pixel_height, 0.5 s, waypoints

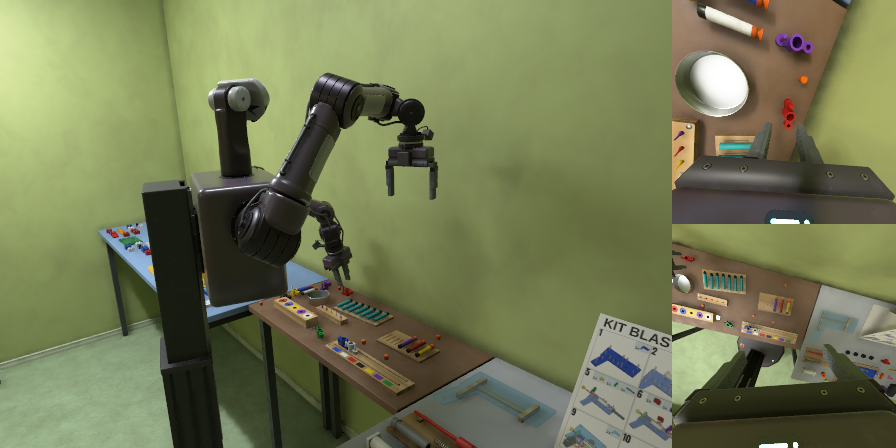R 186 254 1239, 0 100 0, 82 0 -58, 110. L -6 670 1693, 20 97 14, 65 -24 72, 35. Base. Camera 741, -1 26 97, 100 5 0

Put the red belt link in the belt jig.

R411192487 L344282053501500499500
